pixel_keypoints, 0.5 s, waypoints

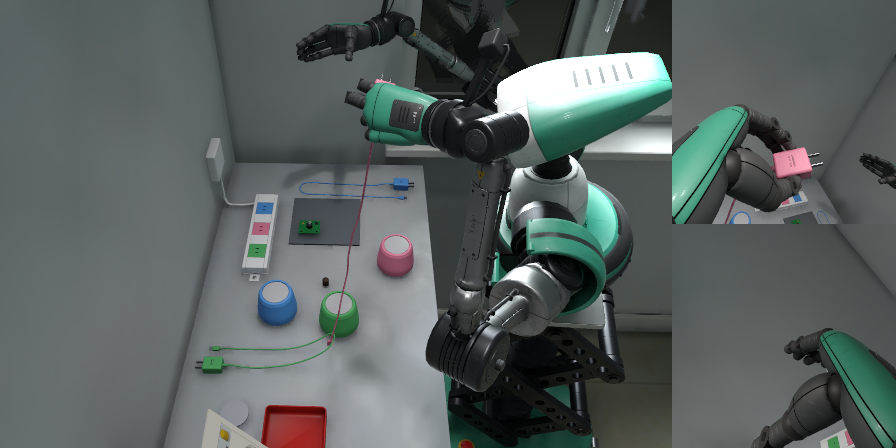R -25 -382 1331, -40 68 -61, -91 -28 30, 96, tips 15 -12 123, 21 106 124, 4 106 125, -13 107 122, -28 104 102. L 67 -180 856, -8 -25 96, 98 16 12, 25, tips 15 -27 124, 25 -66 126, 7 -68 125, -10 -43 56, -22 -42 51. Base. Camera 1962, -1 -71 -71

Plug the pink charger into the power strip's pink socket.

R509203500 L527328509520319506500316506t507466486i496523491m499512496r500500500l501501500
